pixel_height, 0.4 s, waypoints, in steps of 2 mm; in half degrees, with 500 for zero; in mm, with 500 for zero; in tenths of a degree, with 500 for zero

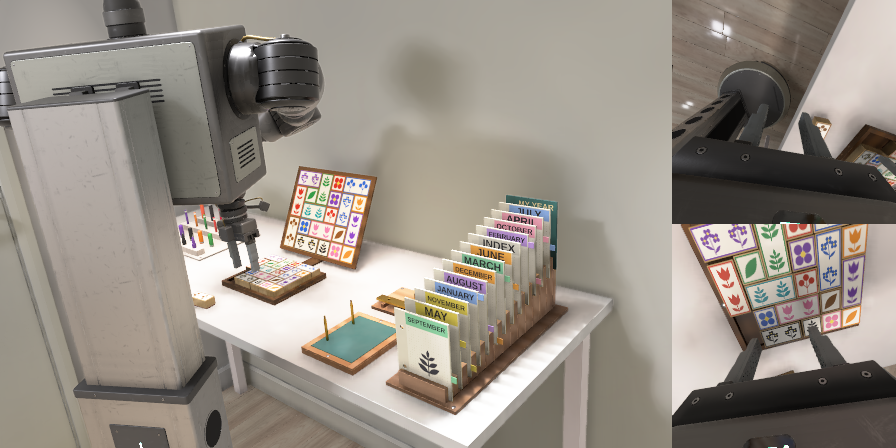R -294 587 1418, 8 99 -7, 72 -11 -69, 67. L -498 572 1309, 0 100 0, 59 0 81, 44. Base. Camera 1452, -4 33 94, 99 11 0

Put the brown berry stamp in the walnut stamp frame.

R273252442504500505509 L183281436500500500500 B500500500
